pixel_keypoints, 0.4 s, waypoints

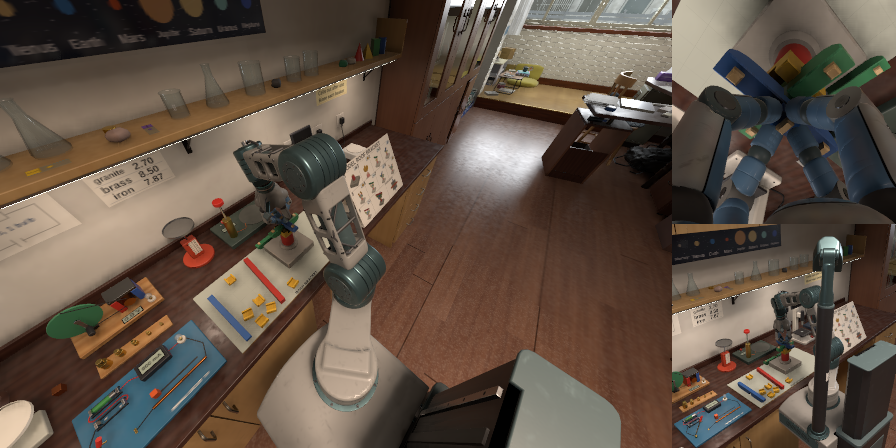R -201 -24 826, 11 57 81, -79 -45 42, 13, tips 0 -15 157, 15 0 157, 0 17 157, -14 0 157. Base. Camera 777, 0 -69 -72

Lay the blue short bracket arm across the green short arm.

R434458504446493506443489499t500525484i463500471m500461470r537500471 B500500500
